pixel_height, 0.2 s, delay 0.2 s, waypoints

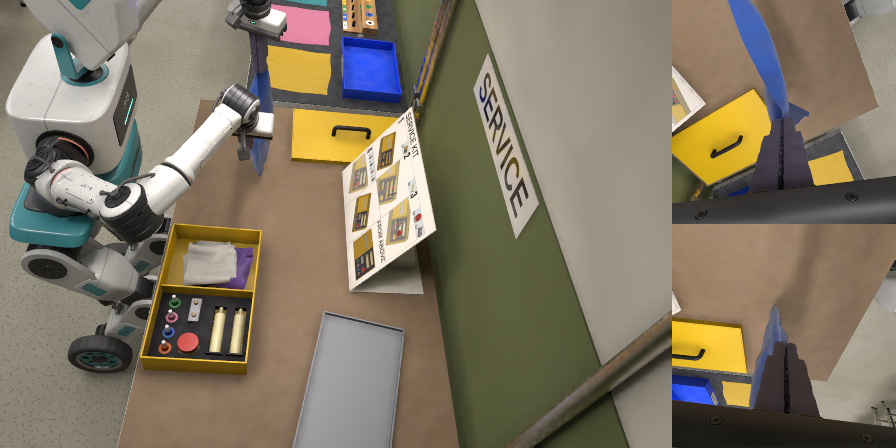R -100 905 978, 0 86 50, -100 0 2, 2. L -86 799 1150, 6 98 16, -94 0 35, 2. Base. Camera 1131, 10 77 63, 99 -13 0

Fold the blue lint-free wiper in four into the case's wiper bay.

R246144229491499499498 L258069319495486502498 B500500500
